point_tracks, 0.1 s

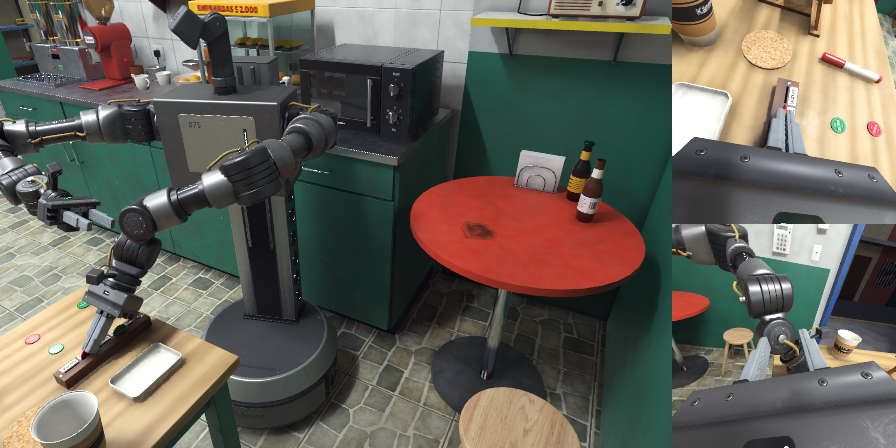R -500 -1 943, 86 31 -41, -46 11 -88, 41. L -486 242 892, -35 91 -21, -87 -24 43, 1. Base. Camera 1492, -2 -86 -51
0: (62.1, 206.0, 0.992)
1: (110.2, 221.3, 0.970)
2: (83.1, 224.3, 0.916)
10: (117.7, 287.9, 0.917)
11: (86.7, 342.9, 0.896)
12: (93.6, 346.7, 0.887)
base: (0.000, 0.000, 0.000)

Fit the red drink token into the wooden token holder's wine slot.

0: (62.1, 206.1, 0.992)
1: (110.2, 221.3, 0.970)
2: (83.1, 224.4, 0.916)
10: (117.5, 288.0, 0.917)
11: (87.0, 343.2, 0.896)
12: (93.5, 346.8, 0.888)
